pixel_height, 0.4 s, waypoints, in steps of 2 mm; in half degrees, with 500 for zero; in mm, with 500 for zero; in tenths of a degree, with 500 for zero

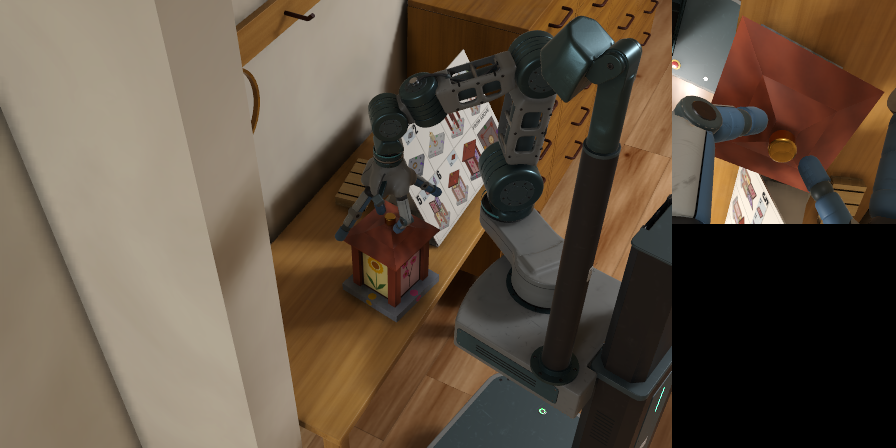R 45 1207 1252, 0 100 0, -50 0 86, 45, tips 0 -32 157, 119 0 143, 0 32 157, -120 0 142. Base. Camera 2224, -4 70 72, 100 6 0

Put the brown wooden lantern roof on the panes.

R389209519500500500501t500500500i505500495m500500500r497500497 B500500500
